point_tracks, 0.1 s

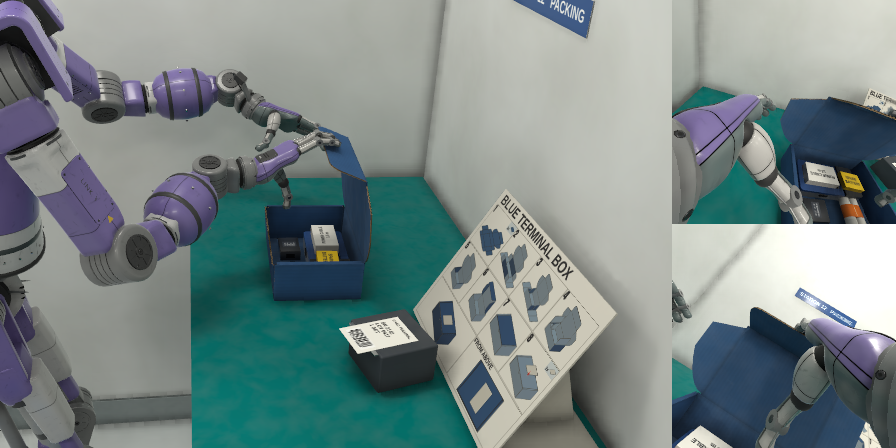R -45 -99 1570, 73 41 55, 58 -80 -17, 96, tips 15 -35 107, 21 127 109, 4 129 110, -12 129 106. L -92 -169 1744, 29 87 -41, -92 12 -38, 96, tips 15 35 107, 22 -129 108, 4 -129 109, -12 -129 106. Base. Camera 1646, 6 -89 -45
0: (267.5, 147.2, 1.504)
1: (296.8, 197.3, 1.580)
2: (329.3, 151.2, 1.560)
3: (0.015, -0.035, 0.107)
4: (0.021, 0.127, 0.109)
5: (0.004, 0.129, 0.110)
6: (-0.012, 0.129, 0.106)
10: (280.7, 105.9, 1.794)
11: (270.0, 150.6, 1.723)
12: (318.0, 146.1, 1.766)
13: (0.015, 0.035, 0.107)
14: (0.022, -0.129, 0.108)
15: (0.004, -0.129, 0.109)
16: (-0.012, -0.129, 0.106)
base: (0.000, 0.000, 0.000)

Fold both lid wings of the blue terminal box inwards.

0: (268.5, 154.8, 1.511)
1: (298.9, 203.6, 1.587)
2: (330.5, 157.4, 1.566)
3: (0.015, -0.035, 0.108)
4: (0.020, 0.123, 0.112)
6: (-0.013, 0.129, 0.106)
10: (281.0, 106.0, 1.794)
11: (270.3, 150.7, 1.723)
12: (318.3, 146.3, 1.766)
